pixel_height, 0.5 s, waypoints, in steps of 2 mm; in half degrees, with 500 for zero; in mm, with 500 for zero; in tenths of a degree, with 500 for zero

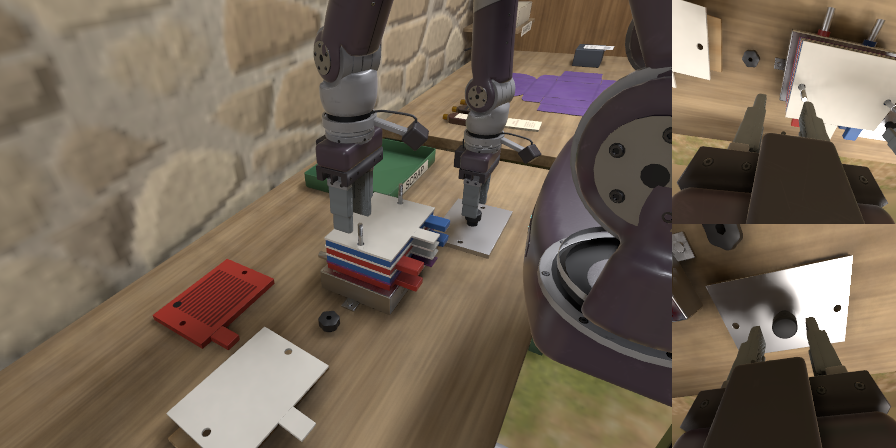R 252 445 715, 1 100 -1, 55 0 84, 50. L 5 328 513, -1 100 -1, 55 1 83, 41. Base. Camera 1324, -3 56 83, 100 6 0

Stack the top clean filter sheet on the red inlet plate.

R474203439500500500500 L422202493501500499500 B500500500
